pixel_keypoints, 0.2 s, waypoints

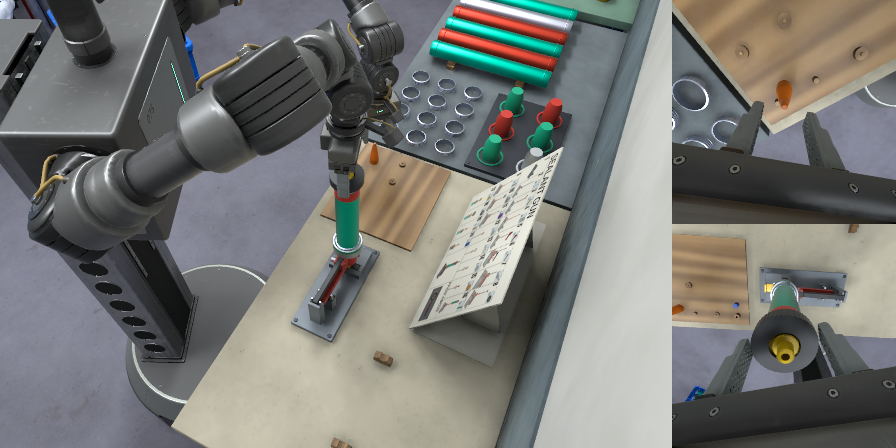R 21 -92 1008, 2 58 81, -18 80 -57, 73. L 103 -231 1400, 2 58 81, -95 26 -16, 44. Base. Camera 1109, -2 -58 -82

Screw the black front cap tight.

R510358499501401499519453501 L540315500 B500500500
